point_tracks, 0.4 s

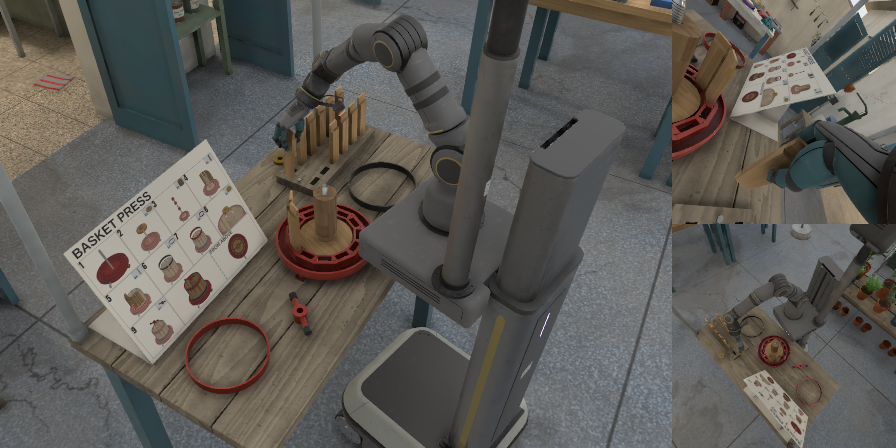R -117 -200 1531, -8 72 69, -84 32 -43, 10, tips 12 28 105, 18 49 106, 4 51 105. Base. Camera 1108, 0 -71 -70
0: (290.0, 103.6, 1.448)
1: (294.0, 142.5, 1.537)
2: (283.6, 145.7, 1.524)
3: (0.012, 0.028, 0.105)
4: (0.018, 0.049, 0.106)
5: (0.004, 0.051, 0.105)
base: (0.000, 0.000, 0.000)

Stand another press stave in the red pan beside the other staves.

0: (290.6, 112.4, 1.420)
1: (290.2, 154.0, 1.501)
2: (287.8, 158.0, 1.485)
3: (0.013, 0.033, 0.104)
4: (0.017, 0.046, 0.105)
5: (0.004, 0.050, 0.104)
